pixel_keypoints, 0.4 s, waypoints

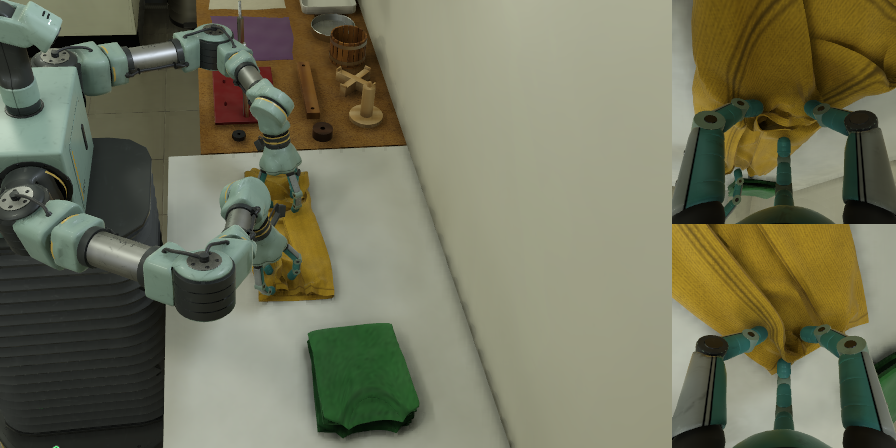R -126 113 1526, 19 67 72, 61 49 -62, 43, tips 0 -30 147, 26 15 147, -26 15 146. L -116 -54 1684, 9 84 54, 42 -52 74, 54, tips 0 35 147, 31 -18 146, -30 -18 147. Base. Camera 1995, 6 -70 -71

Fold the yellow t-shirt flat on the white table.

R433522502440567500456588503t500501500i500500500m500500500 L449405492462463491448484494t500500500i500500500m500500500
